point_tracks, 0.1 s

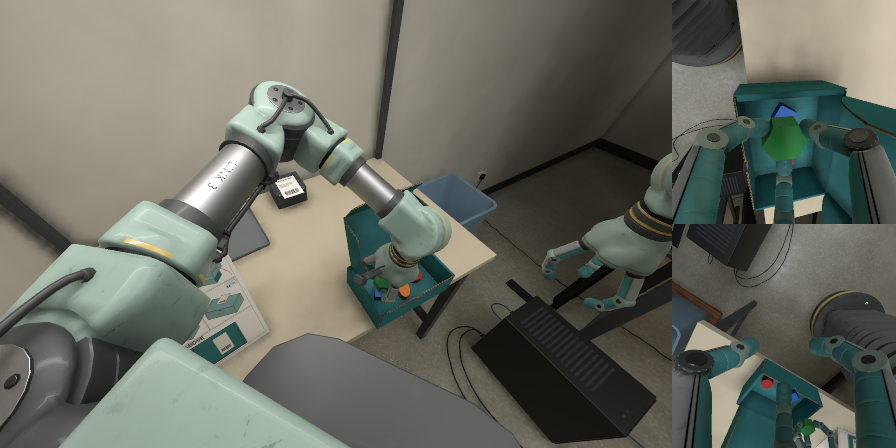R 442 106 471, 0 69 73, -82 41 -39, 60, tips 0 -38 147, 33 19 147, -33 19 147. L 114 138 614, -9 53 84, -84 -50 22, 37, tips 0 27 146, 22 -12 146, -23 -13 147. Base. Camera 679, 0 -68 -73
0: (630.0, 239.0, 0.384)
1: (585.1, 270.3, 0.487)
2: (565.1, 292.1, 0.456)
3: (0.000, -0.038, 0.147)
4: (0.033, 0.019, 0.147)
5: (-0.033, 0.019, 0.147)
10: (397.8, 259.7, 0.513)
11: (372.5, 274.0, 0.620)
12: (393.2, 286.9, 0.608)
13: (0.000, 0.027, 0.146)
14: (0.022, -0.012, 0.146)
15: (-0.023, -0.013, 0.147)
base: (0.000, 0.000, 0.000)

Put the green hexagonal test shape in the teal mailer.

0: (630.4, 239.2, 0.384)
1: (585.4, 270.4, 0.486)
2: (565.3, 292.3, 0.455)
4: (0.033, 0.019, 0.146)
10: (398.2, 258.3, 0.567)
11: (377.4, 273.3, 0.673)
12: (391.6, 281.9, 0.664)
13: (0.000, 0.015, 0.142)
14: (0.007, -0.004, 0.140)
15: (-0.007, -0.004, 0.139)
